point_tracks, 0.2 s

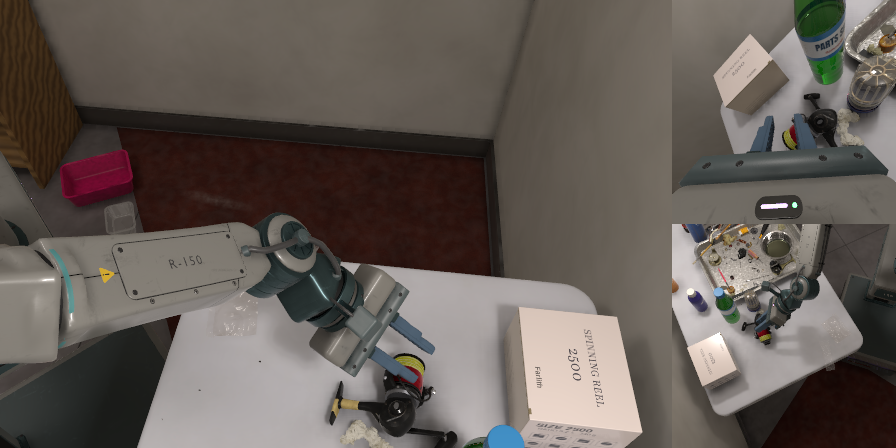R 92 159 673, 70 57 43, -55 81 -17, 28. Camera 731, 0 -63 -77
0: (342.6, 306.3, 0.621)
1: (424.0, 340.3, 0.677)
2: (402.4, 375.2, 0.669)

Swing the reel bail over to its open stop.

0: (319.6, 287.8, 0.603)
1: (410.2, 315.7, 0.662)
2: (376.3, 369.2, 0.649)
